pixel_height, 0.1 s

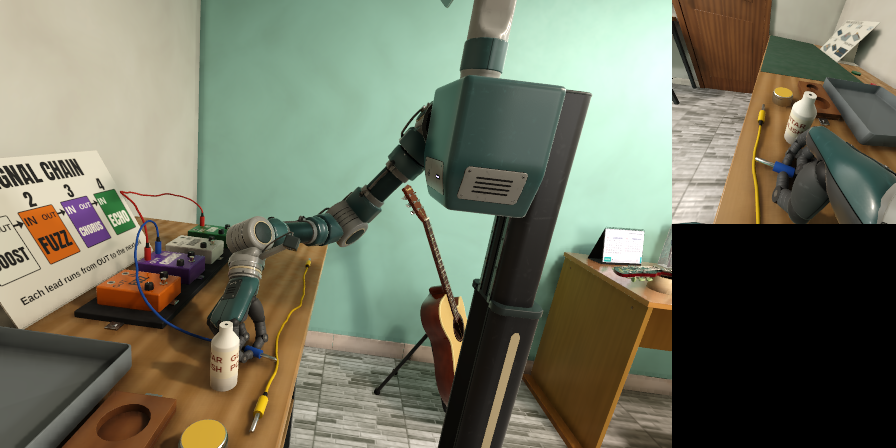R -96 397 543, 38 91 -16, -40 0 -91, 1, tips 18 35 106, 18 58 107, 6 45 63, -10 40 58, -21 40 52. Base. Camera 399, 3 26 97, 99 -12 0

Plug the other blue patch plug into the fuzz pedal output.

R251340033501499502499t500505498i501495498m500500500r500501498l500500500 B500500500
